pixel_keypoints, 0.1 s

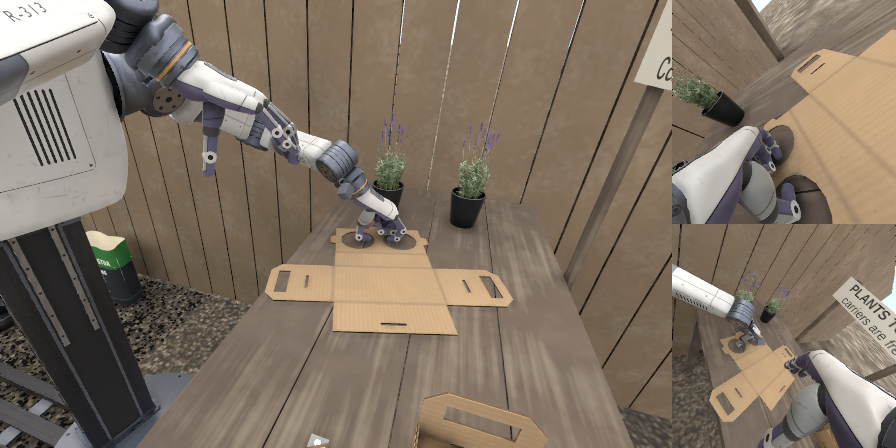R -124 -92 482, 8 85 52, 94 -24 26, 96, tips 15 -12 123, 21 106 124, 4 106 125, -13 107 122, -28 104 102. L 103 45 800, -2 87 48, -100 -2 1, 22, tips 16 -20 106, 17 -72 107, 6 -43 74, -10 -40 66, -21 -39 60. Base. Camera 1241, 2 -87 -48

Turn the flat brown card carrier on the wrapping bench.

R394269500t500500500i500500500m500500500r500500500l500500500 L546460502534527502548528502t500495500i500504501m500500500r500500500l500500500 B500500500
